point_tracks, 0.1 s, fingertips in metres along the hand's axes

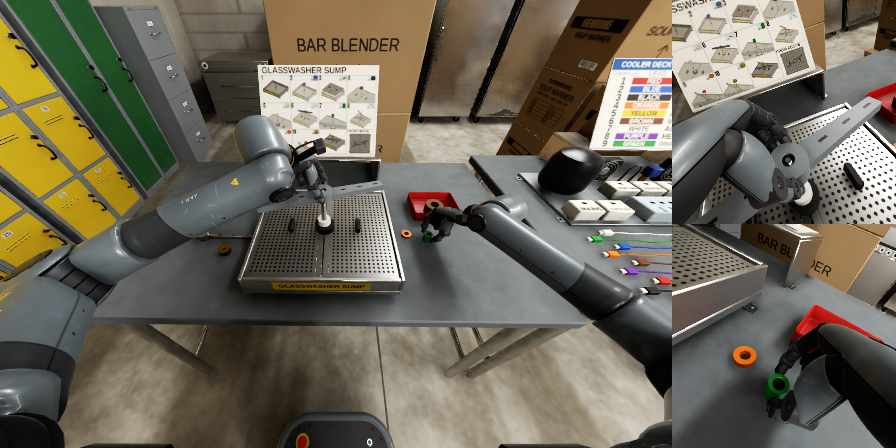R 300 32 715, -30 70 64, -16 -70 69, 15, tips 17 25 123, 25 67 124, 6 44 74, -13 40 66. L -38 -85 566, 38 64 67, 3 71 -70, 39, tips 17 -18 124, 26 -75 125, 6 -72 124, -13 -42 57. Base. Head 0 45. Camera 553, 0 -71 -71
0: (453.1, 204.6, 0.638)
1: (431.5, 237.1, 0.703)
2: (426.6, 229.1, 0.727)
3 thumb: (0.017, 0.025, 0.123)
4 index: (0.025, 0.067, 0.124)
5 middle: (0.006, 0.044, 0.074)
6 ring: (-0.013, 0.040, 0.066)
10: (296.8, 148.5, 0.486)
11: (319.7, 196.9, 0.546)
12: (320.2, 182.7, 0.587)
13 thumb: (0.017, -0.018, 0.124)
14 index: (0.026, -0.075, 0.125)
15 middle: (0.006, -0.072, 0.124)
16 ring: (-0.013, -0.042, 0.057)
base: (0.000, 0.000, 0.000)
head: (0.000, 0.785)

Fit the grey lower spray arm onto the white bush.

0: (452.7, 205.5, 0.641)
1: (431.2, 237.8, 0.705)
2: (426.3, 229.7, 0.730)
3 thumb: (0.017, 0.020, 0.124)
4 index: (0.026, 0.072, 0.125)
5 middle: (0.006, 0.044, 0.075)
6 ring: (-0.013, 0.040, 0.067)
10: (298.7, 163.4, 0.512)
11: (320.5, 206.2, 0.576)
12: (320.8, 195.4, 0.607)
13 thumb: (0.021, -0.048, 0.116)
14 index: (0.025, -0.058, 0.121)
15 middle: (0.006, -0.060, 0.120)
16 ring: (-0.014, -0.043, 0.056)
head: (0.002, 0.784)
